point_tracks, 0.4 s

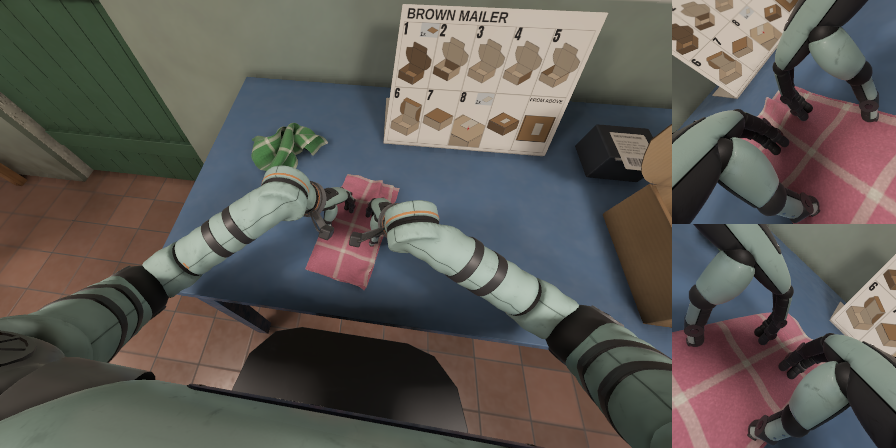R 78 7 609, -14 49 86, 1 -87 50, 58, tips 13 4 105, 18 74 106, 3 75 105. L 10 -11 620, 14 56 81, -60 70 -38, 58, tips 13 -4 104, 18 -74 105, 3 -75 105. Base. Head 9 54. Camera 562, -2 -49 -87
0: (386.9, 194.7, 0.505)
1: (371.4, 242.4, 0.589)
2: (369.6, 211.3, 0.628)
3: (0.013, 0.004, 0.105)
4: (0.018, 0.074, 0.106)
5: (0.003, 0.075, 0.105)
10: (331.3, 181.2, 0.523)
11: (328.8, 230.5, 0.605)
12: (349.5, 206.2, 0.635)
13: (0.013, -0.004, 0.104)
14: (0.018, -0.074, 0.105)
15: (0.003, -0.075, 0.105)
base: (0.000, 0.000, 0.000)
head: (0.149, 0.948)

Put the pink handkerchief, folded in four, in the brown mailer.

0: (385.7, 195.8, 0.508)
1: (370.8, 243.3, 0.592)
2: (368.9, 212.1, 0.631)
3: (0.013, 0.003, 0.105)
4: (0.018, 0.075, 0.106)
10: (331.9, 182.1, 0.526)
11: (328.4, 230.8, 0.609)
12: (349.4, 206.9, 0.639)
